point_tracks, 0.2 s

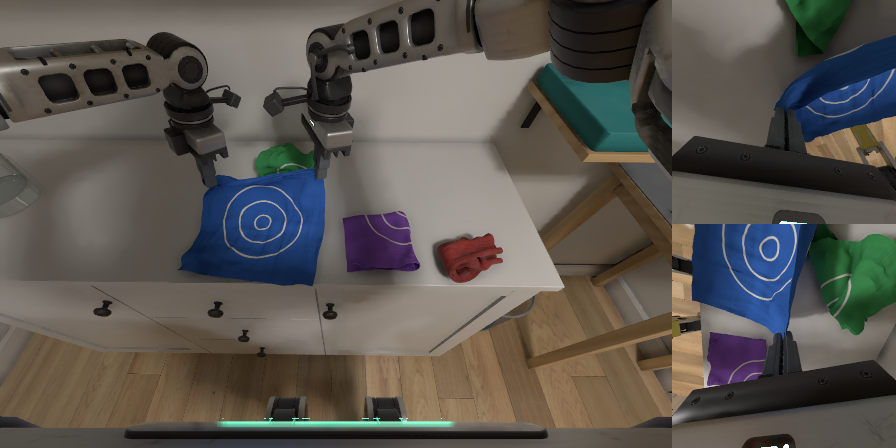R -31 -103 538, -14 62 77, -40 -75 53, 2. L -249 -88 543, -12 67 73, 70 58 -42, 2. Base. Head 0 54. Camera 1287, 0 -58 -81
0: (326.2, 112.3, 0.445)
1: (321.3, 173.4, 0.532)
2: (317.2, 166.2, 0.544)
10: (192.6, 120.3, 0.455)
11: (211.0, 181.0, 0.538)
12: (205.3, 175.1, 0.547)
base: (0.000, 0.000, 0.000)
head: (0.000, 0.948)

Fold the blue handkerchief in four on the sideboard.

0: (327.1, 108.6, 0.455)
1: (321.4, 169.1, 0.542)
2: (317.7, 162.7, 0.553)
10: (193.8, 118.2, 0.459)
11: (211.5, 178.5, 0.542)
12: (206.4, 173.3, 0.550)
